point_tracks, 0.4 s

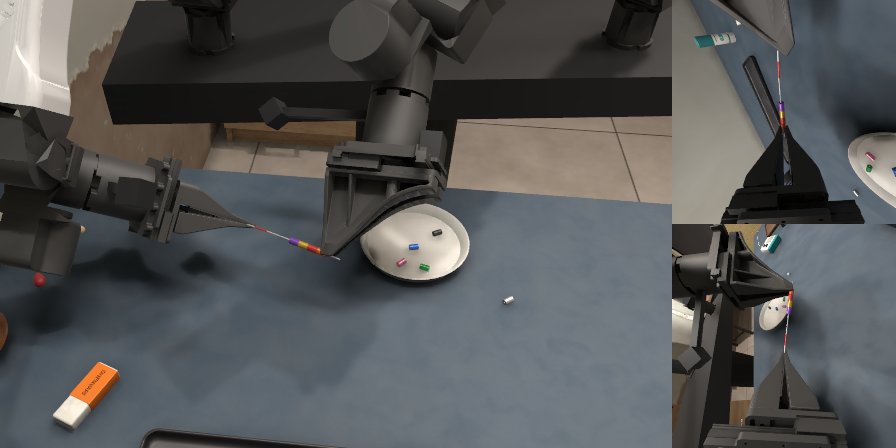R -93 -1 651, 85 23 48, -28 96 3, 0. L -6 18 612, -17 98 -14, 31 19 93, 5. Camera 525, 1 -72 -70
0: (121.4, 191.6, 0.594)
1: (244.9, 212.4, 0.651)
2: (239.5, 231.6, 0.652)
10: (350.5, 120.6, 0.628)
11: (333.2, 244.8, 0.623)
12: (324.7, 240.5, 0.600)

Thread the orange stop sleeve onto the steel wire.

0: (121.6, 191.3, 0.594)
1: (245.1, 212.0, 0.651)
2: (239.6, 231.3, 0.651)
10: (350.5, 120.7, 0.628)
11: (336.2, 246.3, 0.631)
12: (321.7, 239.2, 0.592)
